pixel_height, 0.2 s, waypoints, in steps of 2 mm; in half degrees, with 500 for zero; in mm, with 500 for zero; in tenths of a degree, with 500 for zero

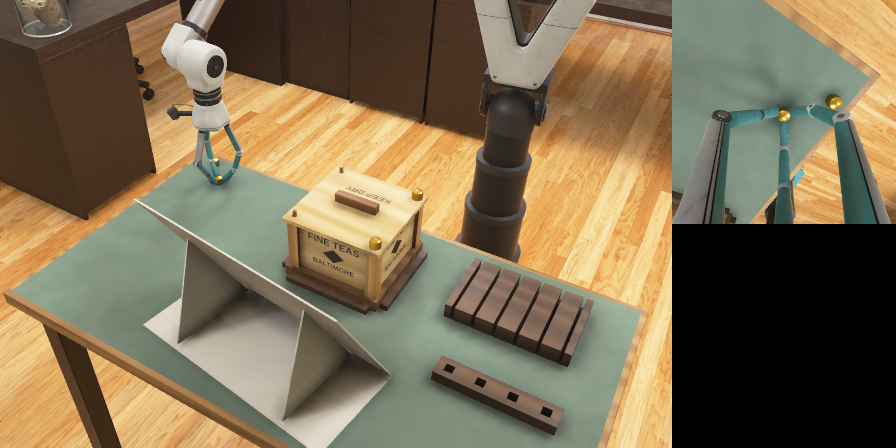R -274 876 1269, 0 100 0, 52 0 86, 16, tips 0 -15 199, 13 8 199, -11 7 199. Base. Camera 1691, 0 62 78, 100 0 0

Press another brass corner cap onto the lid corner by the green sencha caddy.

R218176408500500500486t500507498i491494497m509494497 B500500500
